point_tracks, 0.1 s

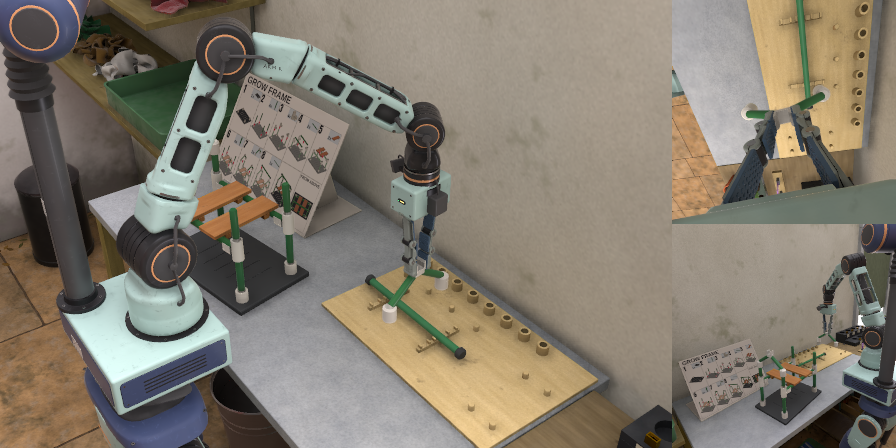R 153 69 1537, 2 83 56, 75 -38 54, 24. Base. Camera 2012, -1 -83 -56
0: (419.1, 206.0, 1.470)
1: (408.4, 264.8, 1.525)
2: (424.7, 255.3, 1.549)
base: (0.000, 0.000, 0.000)

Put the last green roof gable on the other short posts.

0: (396.2, 187.4, 1.484)
1: (390.4, 244.0, 1.544)
2: (398.2, 239.7, 1.556)
